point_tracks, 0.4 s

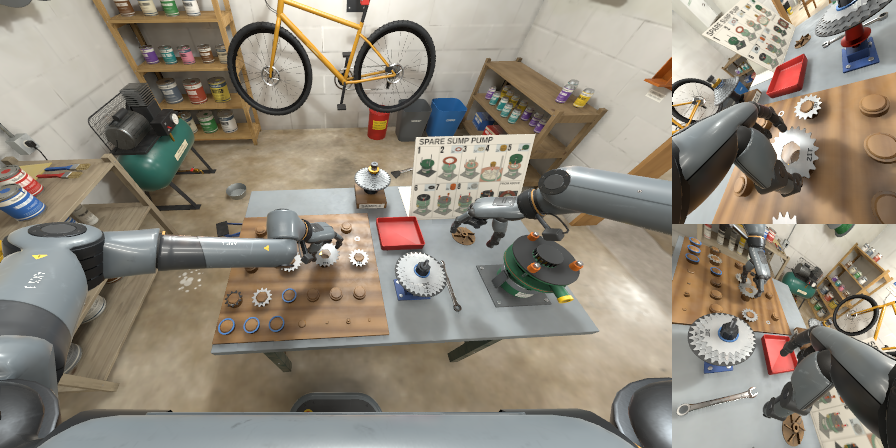R 357 27 625, 1 64 77, -80 -46 39, 50, tips 16 1 124, 28 91 125, 6 44 75, -13 40 66. L -36 85 751, -1 63 78, -77 49 -41, 44, tips 17 -6 122, 28 -90 121, 6 -44 65, -13 -42 57. Base. Head 0 50. Camera 707, 0 -64 -77
0: (495.0, 200.7, 0.533)
1: (485.7, 239.9, 0.611)
2: (458.4, 227.1, 0.639)
3: (0.016, 0.001, 0.124)
4: (0.028, 0.091, 0.125)
5: (0.006, 0.044, 0.075)
6: (-0.013, 0.040, 0.066)
10: (322.2, 226.5, 0.657)
11: (315.4, 255.8, 0.738)
12: (331.5, 244.8, 0.763)
13: (0.017, -0.006, 0.122)
14: (0.028, -0.090, 0.121)
15: (0.006, -0.044, 0.065)
16: (-0.013, -0.042, 0.057)
base: (0.000, 0.000, 0.000)
head: (-0.001, 0.880)

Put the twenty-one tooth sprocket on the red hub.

0: (495.1, 200.7, 0.533)
1: (485.7, 239.9, 0.611)
2: (458.5, 227.1, 0.639)
3: (0.017, 0.002, 0.124)
10: (337.3, 220.3, 0.612)
11: (331.2, 250.3, 0.697)
12: (344.0, 241.2, 0.716)
13: (0.018, -0.020, 0.120)
14: (0.027, -0.071, 0.119)
15: (0.006, -0.045, 0.063)
16: (-0.013, -0.043, 0.056)
head: (-0.003, 0.880)
